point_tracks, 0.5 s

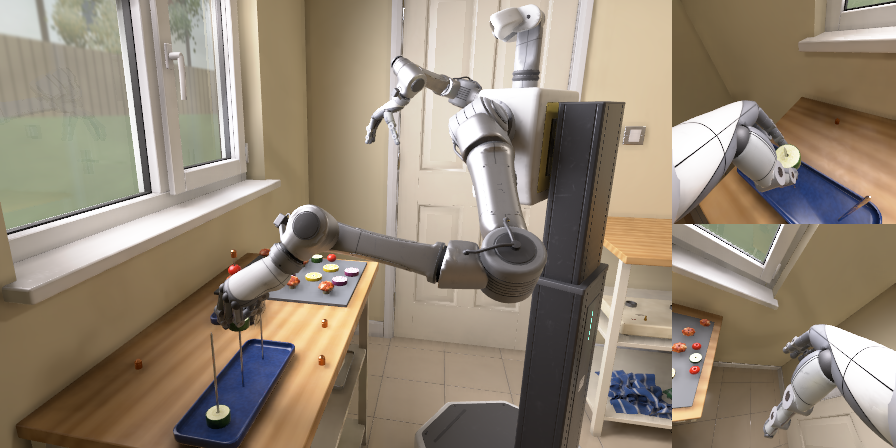R 165 -298 1541, 1 97 26, -73 -17 67, 104, tips 9 -10 133, 25 112 135, 7 113 135, -11 113 131. L -187 180 813, -26 79 55, 77 -17 61, 21, tips 14 -23 134, 16 -71 135, 7 -48 67, -11 -46 60. Base. Camera 536, -1 -97 -26
0: (381.8, 105.0, 1.510)
1: (395.4, 140.5, 1.499)
2: (367.7, 139.1, 1.582)
3: (0.009, -0.010, 0.133)
4: (0.025, 0.112, 0.135)
5: (0.007, 0.113, 0.135)
6: (-0.011, 0.113, 0.131)
10: (245.6, 271.6, 0.748)
11: (245.9, 314.9, 0.826)
12: (226.0, 321.5, 0.801)
13: (0.014, -0.023, 0.134)
14: (0.016, -0.071, 0.135)
15: (0.007, -0.048, 0.067)
16: (-0.011, -0.046, 0.060)
base: (0.000, 0.000, 0.000)

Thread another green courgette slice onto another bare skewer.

0: (381.8, 105.0, 1.510)
1: (395.4, 140.5, 1.500)
2: (367.8, 139.1, 1.582)
10: (249.8, 328.2, 0.776)
11: (246.1, 366.4, 0.849)
12: (234.1, 371.3, 0.834)
13: (0.013, -0.035, 0.132)
14: (0.018, -0.061, 0.133)
